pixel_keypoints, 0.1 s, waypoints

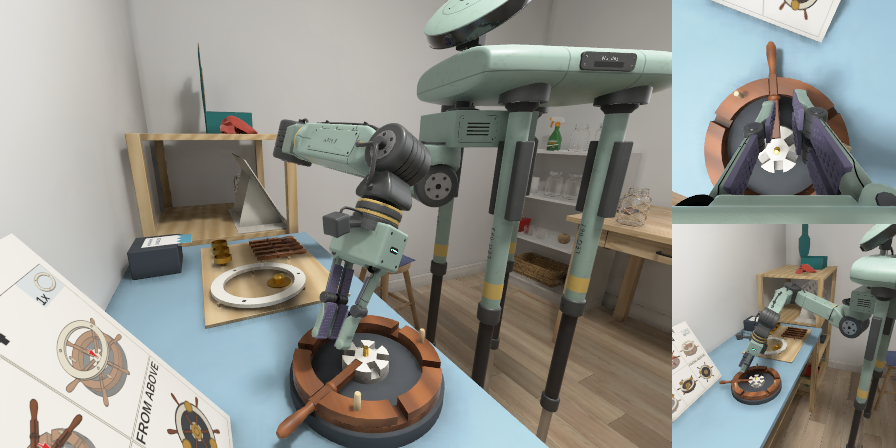R 2 138 401, -34 94 -8, -70 -19 68, 18. Base. Camera 1144, 0 -96 -28

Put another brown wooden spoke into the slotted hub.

R516490592485606631477589640 B500500500
